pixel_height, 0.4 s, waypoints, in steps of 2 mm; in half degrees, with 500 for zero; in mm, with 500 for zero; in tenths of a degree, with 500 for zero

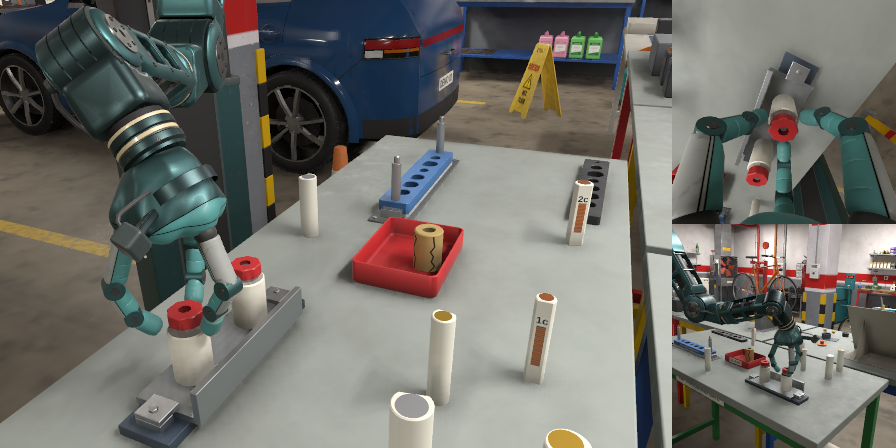R -151 298 449, -1 100 0, -86 -1 52, 44, tips 0 -31 152, 26 15 152, -26 15 152. Base. Camera 1246, -1 42 91, 100 2 0

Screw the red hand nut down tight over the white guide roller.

R184311474500405500491t500505501i497498501m506497500
